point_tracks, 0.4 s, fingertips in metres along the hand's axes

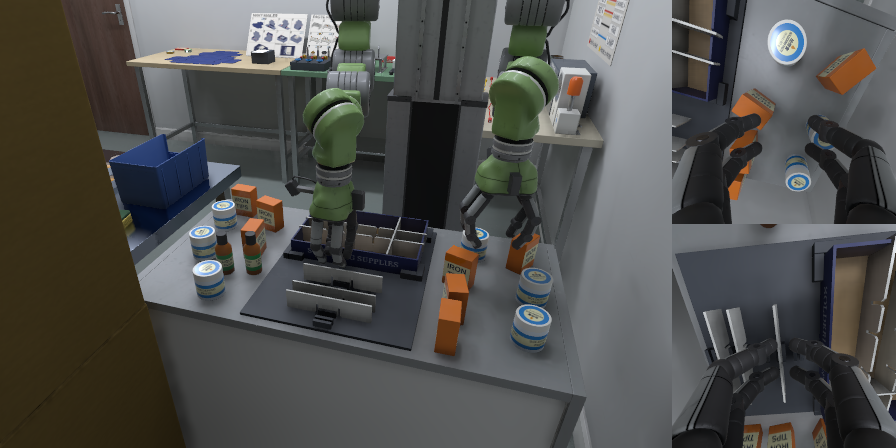R -2 56 827, 1 87 50, 35 -47 81, 12, tips 18 -14 147, 18 14 147, -18 14 147, -18 -14 147. L 278 21 793, 0 87 49, 100 1 -3, 52, tips 18 34 146, 18 -34 146, -18 -34 146, -18 34 147. Base. Camera 522, -1 -87 -50
0: (333.3, 194.7, 0.767)
1: (330.9, 258.0, 0.814)
2: (337.1, 248.9, 0.840)
3 thumb: (0.018, -0.014, 0.147)
4 index: (0.018, 0.014, 0.147)
5 middle: (-0.018, 0.014, 0.147)
6 ring: (-0.018, -0.014, 0.147)
10: (505.9, 171.6, 0.733)
11: (514.1, 235.1, 0.791)
12: (472.8, 234.6, 0.794)
13 thumb: (0.018, 0.034, 0.146)
14 index: (0.018, -0.034, 0.146)
15 middle: (-0.018, -0.034, 0.146)
16 ring: (-0.018, 0.034, 0.147)
base: (0.000, 0.000, 0.000)

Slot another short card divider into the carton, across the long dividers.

0: (330.6, 197.8, 0.765)
1: (328.7, 261.4, 0.811)
2: (334.1, 251.9, 0.838)
10: (506.0, 171.5, 0.734)
11: (514.2, 234.9, 0.792)
12: (472.9, 234.4, 0.794)
16 ring: (-0.018, 0.034, 0.146)
